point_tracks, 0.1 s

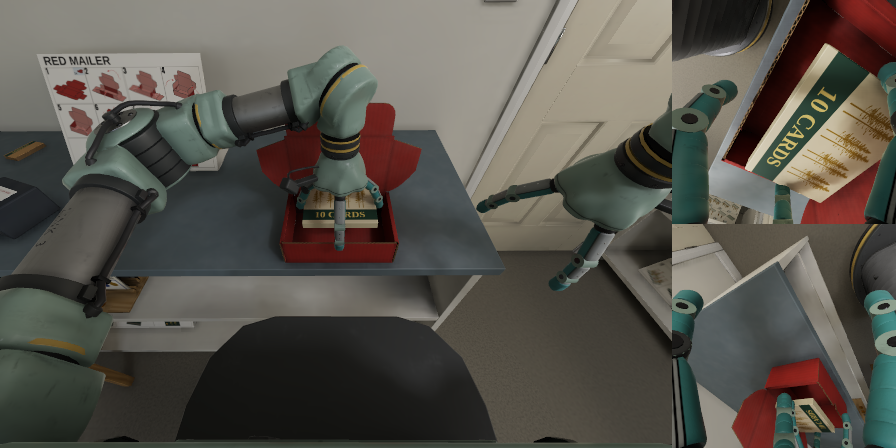R 309 8 388, 0 44 90, -86 45 -22, 142, tips 0 -82 147, 71 41 147, -71 41 147. L 6 -8 500, 0 71 71, -87 -35 35, 142, tips 0 90 142, 48 -28 153, -80 -48 140. Base. Head 0 49. Camera 1273, 0 -66 -75
0: (615.4, 181.9, 0.281)
1: (573.2, 204.7, 0.406)
2: (499.3, 253.5, 0.371)
3: (0.000, -0.082, 0.147)
4: (0.071, 0.041, 0.147)
5: (-0.071, 0.041, 0.147)
10: (338.9, 166.0, 0.416)
11: (303.9, 205.5, 0.529)
12: (376.3, 234.3, 0.472)
13: (0.000, 0.090, 0.142)
14: (0.048, -0.028, 0.153)
15: (-0.080, -0.048, 0.140)
base: (0.000, 0.000, 0.000)
head: (0.001, 0.849)

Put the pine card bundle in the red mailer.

0: (615.5, 181.9, 0.281)
1: (573.3, 204.7, 0.406)
2: (499.4, 253.5, 0.371)
3: (0.000, -0.083, 0.146)
4: (0.071, 0.042, 0.147)
10: (338.8, 168.7, 0.420)
11: (307.0, 208.3, 0.530)
12: (372.6, 234.5, 0.479)
13: (0.000, 0.073, 0.148)
14: (0.048, -0.027, 0.153)
15: (-0.063, -0.026, 0.149)
